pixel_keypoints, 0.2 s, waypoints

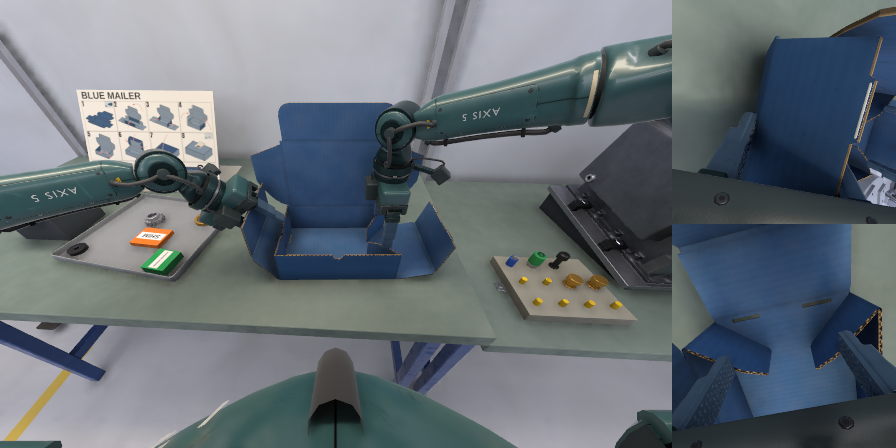R 101 3 488, 1 75 66, 2 66 -75, 94. L -146 -1 492, 60 39 70, 78 -47 -40, 49. Base. Head 0 41. Camera 405, 0 -75 -66

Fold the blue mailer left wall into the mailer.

R553438527540483524549539516 L399456478455488509433505494 B500500500 E500500
